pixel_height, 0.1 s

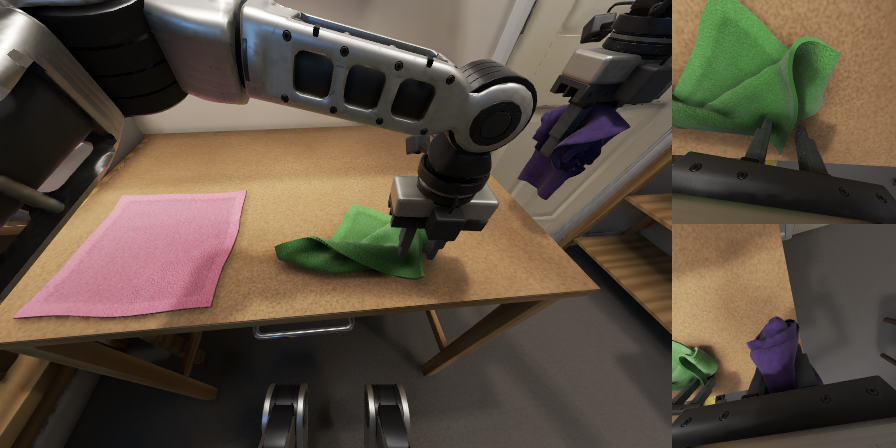R 352 174 326, 1 100 0, 100 -1 9, 23. L 126 283 209, 0 100 1, 100 0 -7, 32. Base. Head 0 47. Camera 424, 0 73 68, 100 0 0

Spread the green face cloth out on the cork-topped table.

R560146250500500500497 L416248142500500500500 B500500500
